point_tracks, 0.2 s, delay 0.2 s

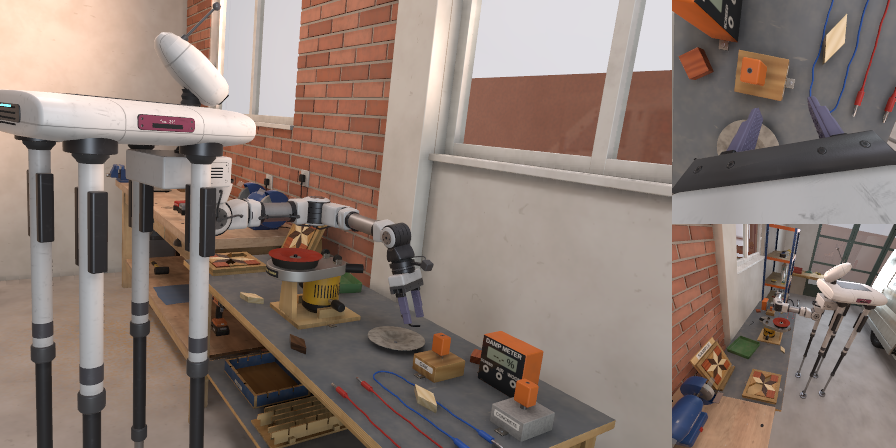R 211 250 1393, 21 98 -3, -57 9 -82, 64. Base. Camera 646, 9 -98 -19
0: (403.2, 271.7, 1.396)
1: (419.1, 311.3, 1.427)
2: (405.4, 318.8, 1.359)
base: (0.000, 0.000, 0.000)

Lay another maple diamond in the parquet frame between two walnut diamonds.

0: (417.0, 301.7, 1.286)
1: (435.1, 345.3, 1.308)
2: (416.1, 353.7, 1.248)
